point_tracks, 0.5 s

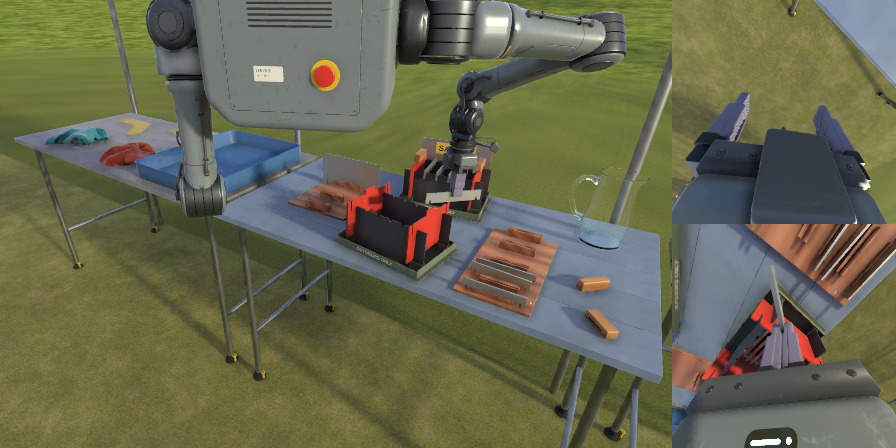R 343 -92 1188, 1 88 48, 18 47 -86, 4. L -414 -84 1306, 0 88 48, 98 8 -15, 94. Base. Camera 1592, 0 -88 -48
0: (460.8, 150.3, 1.131)
1: (453.2, 189.0, 1.199)
2: (456.7, 192.4, 1.178)
10: (197.2, 159.8, 1.249)
11: (220.3, 197.5, 1.297)
12: (186.2, 194.8, 1.315)
base: (0.000, 0.000, 0.000)

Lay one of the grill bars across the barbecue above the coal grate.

0: (419.1, 145.4, 1.181)
1: (413.2, 183.2, 1.246)
2: (417.6, 185.5, 1.231)
10: (197.1, 159.8, 1.249)
11: (220.3, 197.5, 1.298)
12: (186.2, 194.8, 1.315)
